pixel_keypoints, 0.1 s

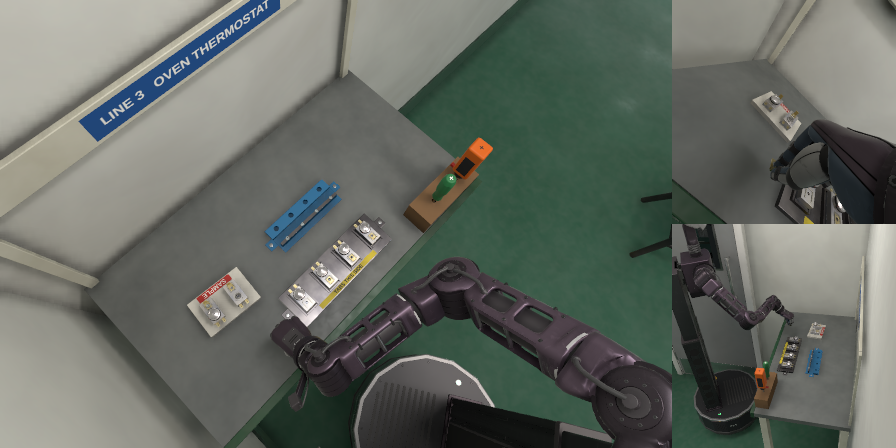R -104 249 886, -7 31 95, -74 -65 16, 0, tips 13 33 105, 15 43 106, 6 37 58, -8 34 52, -18 33 47. Base. Camera 1824, 6 -32 -95

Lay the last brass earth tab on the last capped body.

R464625523469643519461629521t501504499i500496499m500500500r500500500l500500500 B500500500
